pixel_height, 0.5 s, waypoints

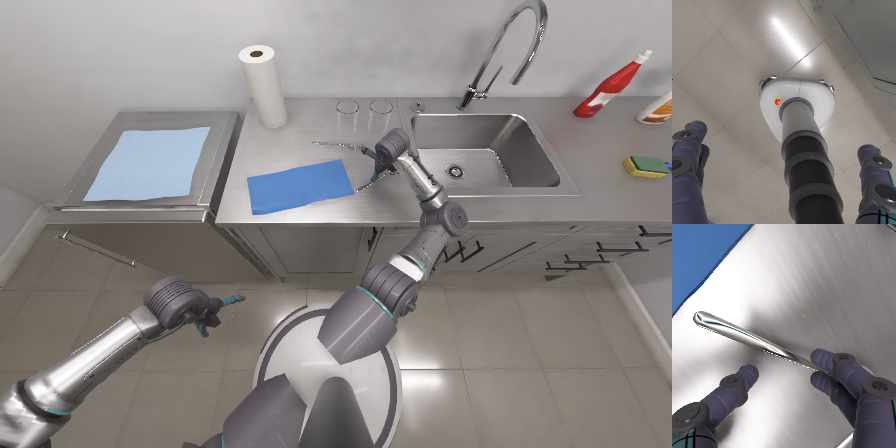R 126 538 472, -4 94 35, 47 -29 84, 30, tips 0 -21 96, 8 21 97, -8 20 97. L -254 542 61, 0 100 0, 70 0 71, 83, tips 0 50 96, 8 -49 97, -8 -49 97. Camera 594, 0 88 48, 100 0 0

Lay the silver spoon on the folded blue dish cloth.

R392168053543432486493t500503500i500496499m500497500 L222314052
